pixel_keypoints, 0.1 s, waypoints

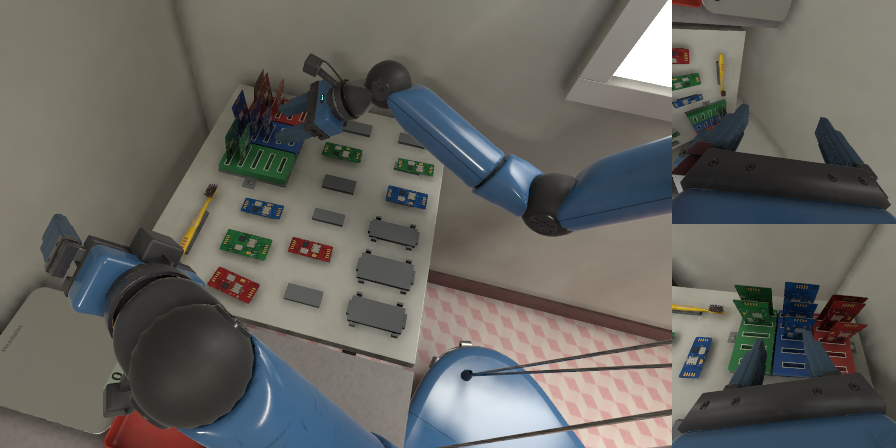R -97 -194 798, -81 14 56, 8 -93 36, 52. L -232 25 428, -63 -29 72, -63 -34 -69, 94. Base. Camera 653, 6 -54 -84

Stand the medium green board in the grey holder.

R497345456454407489441347445 L311608500 B500500500
